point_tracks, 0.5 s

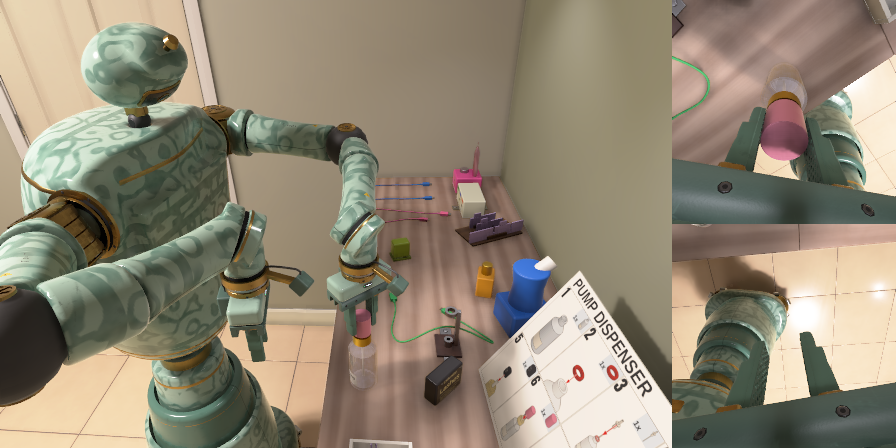R -123 193 709, 5 86 51, 5 51 -86, 30. L 48 186 836, 6 85 52, -83 33 -45, 35. Base. Camera 755, -6 -85 -52
0: (246.7, 284.8, 0.647)
1: (259.9, 332.2, 0.730)
2: (256.8, 355.6, 0.687)
10: (358.3, 271.0, 0.774)
11: (348.5, 328.1, 0.824)
12: (371.9, 315.5, 0.848)
base: (0.000, 0.000, 0.000)

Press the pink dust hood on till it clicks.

0: (246.8, 284.8, 0.647)
1: (259.9, 332.2, 0.731)
2: (256.8, 355.6, 0.687)
10: (358.1, 273.1, 0.777)
11: (349.8, 329.3, 0.828)
12: (370.6, 318.1, 0.850)
